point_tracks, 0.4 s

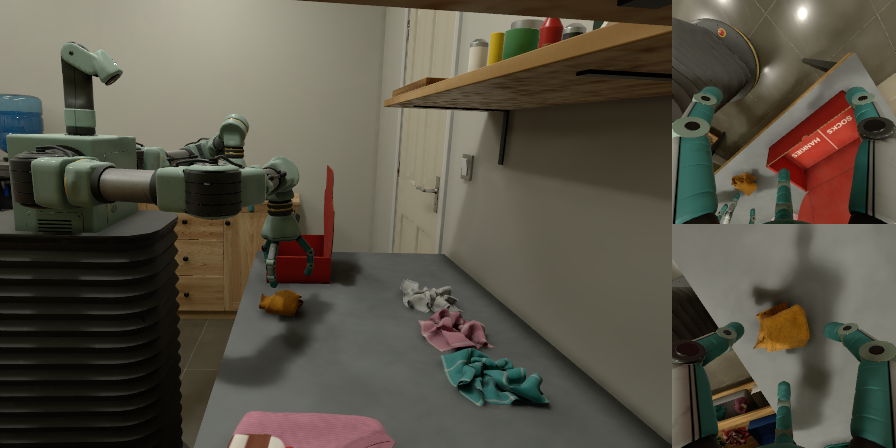R -127 119 1112, 2 97 25, 69 17 -71, 100, tips 0 -58 147, 50 29 147, -50 29 146. L -326 -63 1468, -4 98 20, 17 -19 97, 142, tips 0 82 147, 71 -41 147, -71 -41 147. Base. Camera 443, 4 -98 -20
0: (280.2, 224.4, 1.082)
1: (268.4, 266.2, 1.155)
2: (298.2, 278.3, 1.070)
3: (0.000, -0.058, 0.147)
4: (0.050, 0.029, 0.147)
5: (-0.050, 0.029, 0.146)
10: (233.6, 166.1, 1.444)
11: (242.9, 200.0, 1.546)
12: (223.3, 207.5, 1.389)
13: (0.000, 0.082, 0.147)
14: (0.071, -0.041, 0.147)
15: (-0.071, -0.041, 0.147)
base: (0.000, 0.000, 0.000)

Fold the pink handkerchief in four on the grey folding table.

0: (275.6, 224.9, 1.085)
1: (260.7, 269.8, 1.142)
2: (301.1, 275.3, 1.085)
10: (233.7, 166.1, 1.444)
11: (243.0, 200.0, 1.546)
12: (223.3, 207.5, 1.389)
